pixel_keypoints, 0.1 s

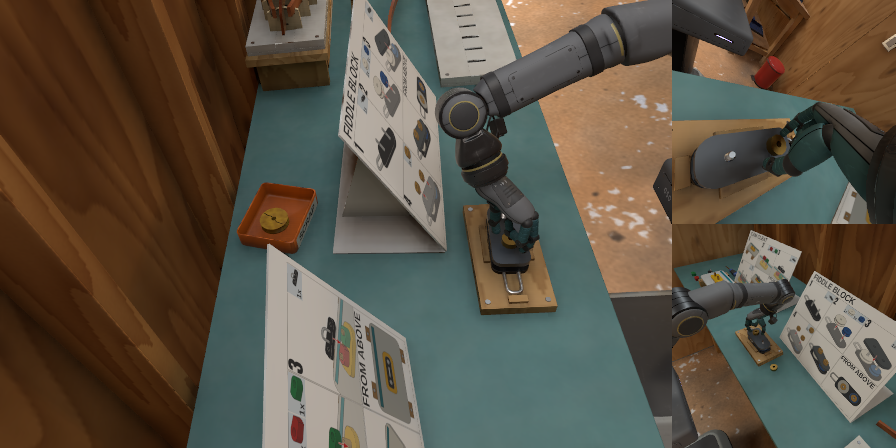R 267 21 812, 11 65 75, 61 55 -57, 25, tips 13 14 105, 13 65 105, 6 37 62. Base. Camera 724, -12 -64 -76

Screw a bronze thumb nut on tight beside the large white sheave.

R683437500662508499683529502t500500500i500500500m500500499 B500500500
